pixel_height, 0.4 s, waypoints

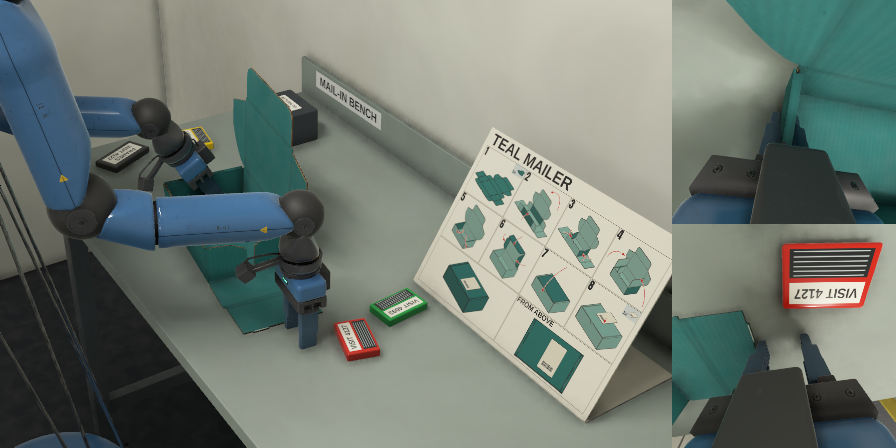R -46 1043 1299, 0 100 0, 43 0 -90, 46. L -221 1028 1697, 47 85 22, 43 0 -90, 14. Base. Camera 1055, 1 54 84, 100 -1 0

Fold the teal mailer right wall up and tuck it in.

R294328011500503500500 L216196022501500498496 B500500500
